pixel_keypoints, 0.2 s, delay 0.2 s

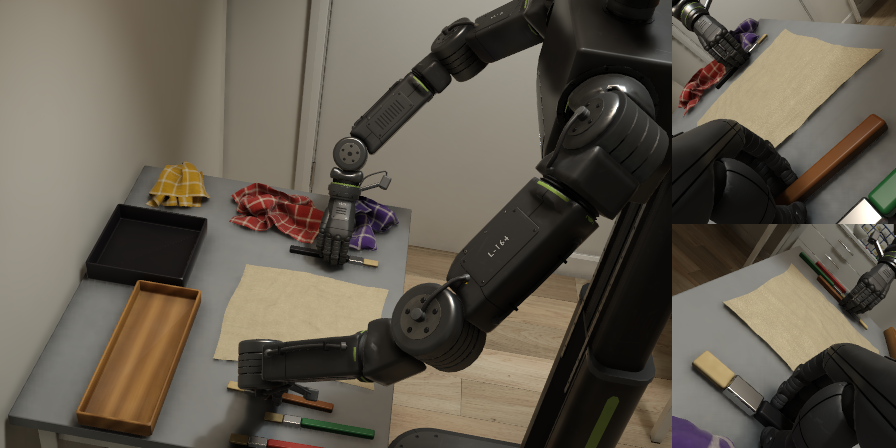R 9 62 1671, -11 77 63, -14 61 -78, 15, tips 13 27 104, 18 54 105, 4 55 105, -10 54 102, -23 55 92. L -93 282 1384, -11 77 63, -21 60 -77, 14, tips 13 -28 104, 18 -54 105, 3 -55 105, -10 -54 102, -23 -55 92. Base. Camera 1111, 11 -77 -63

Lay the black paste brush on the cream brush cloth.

R510474500504540496503549503t501515494i500490497m500495498r500495500l500495500 L448679500442759504445746496t502486495i499509497m500504499r500504499l500503500 B500500500
